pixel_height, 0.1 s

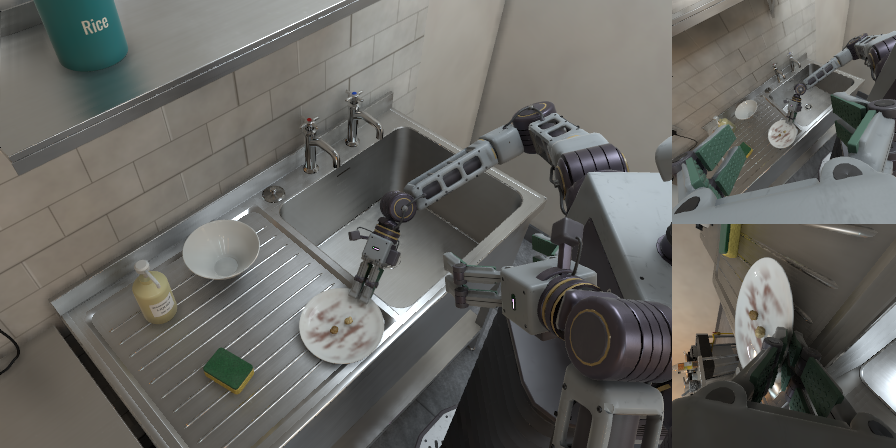R 70 1108 752, -38 64 -66, 32 77 56, 6. L 206 555 427, -23 55 80, 96 1 27, 112. Camera 1414, 1 75 66, 100 -1 0

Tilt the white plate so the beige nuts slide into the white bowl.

R365289308494499504494 L492260859500500500500
